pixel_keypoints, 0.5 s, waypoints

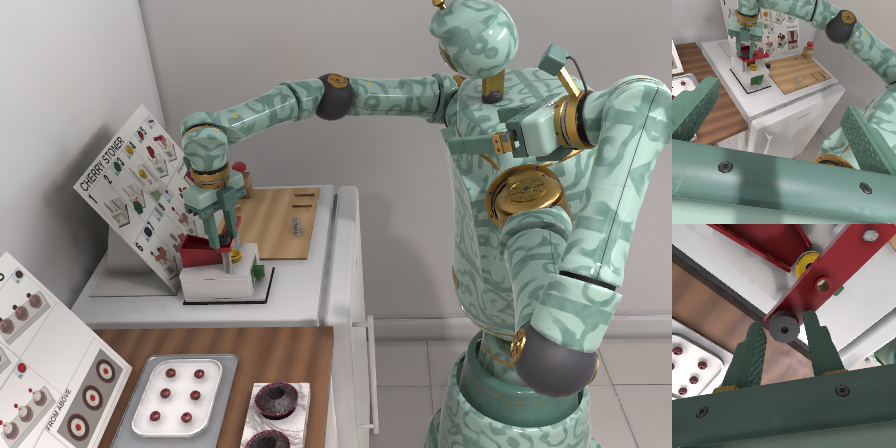R -218 24 1277, 7 85 53, 63 -44 63, 35. L 200 -127 897, -67 -2 74, 68 -43 59, 110. Base. Camera 831, -7 -85 -53

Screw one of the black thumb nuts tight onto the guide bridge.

R377435500390528497383507504 L727345500671333500618383500 B500500500
